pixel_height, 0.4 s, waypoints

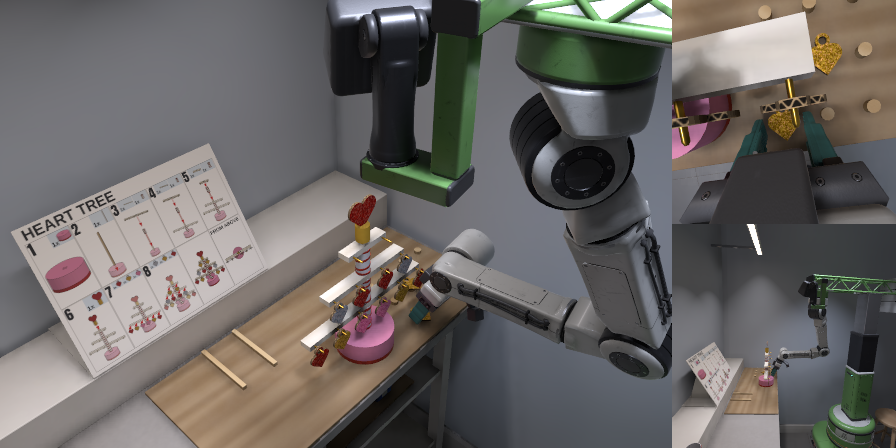R 152 922 967, -30 91 30, 70 0 71, 49. Base. Camera 962, -3 58 81, 100 4 0

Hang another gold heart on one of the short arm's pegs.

R421311029501499500500
